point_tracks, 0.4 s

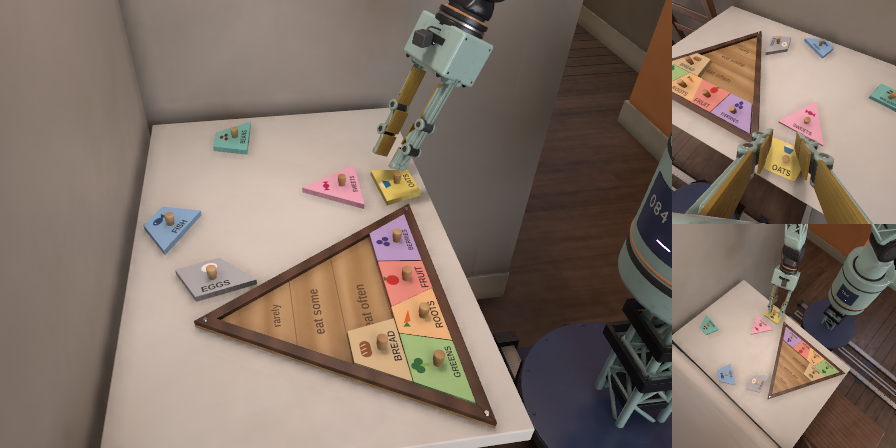R 107 -137 1083, -42 82 39, -48 -56 67, 44. Camera 698, 0 -76 -65
0: (423.6, 90.6, 1.037)
1: (402.1, 157.6, 1.061)
2: (383.2, 141.0, 1.105)

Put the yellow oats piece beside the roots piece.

0: (428.8, 95.1, 1.062)
1: (408.1, 160.5, 1.089)
2: (389.4, 143.8, 1.132)
